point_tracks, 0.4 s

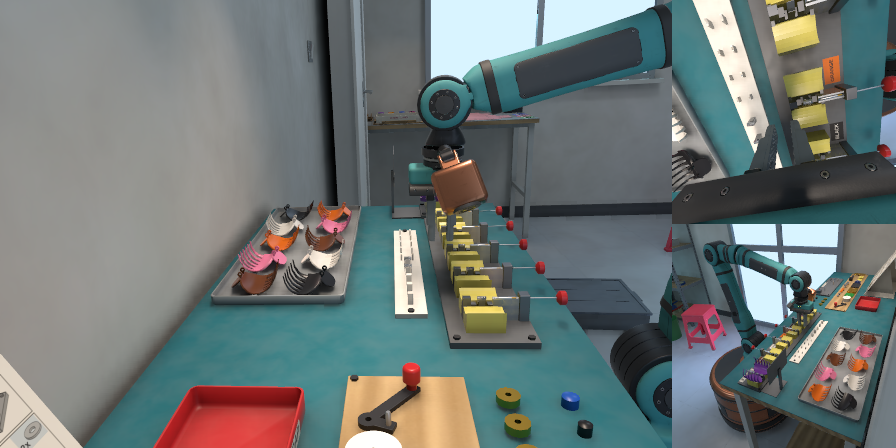R 183 16 909, 4 95 30, 99 0 -11, 20. Camera 365, -5 -95 -29
0: (441.4, 164.4, 0.873)
1: (428.1, 232.1, 0.911)
2: (451.2, 232.1, 0.907)

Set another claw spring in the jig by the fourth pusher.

0: (406.9, 177.1, 0.852)
1: (396.1, 246.1, 0.890)
2: (419.6, 245.8, 0.886)
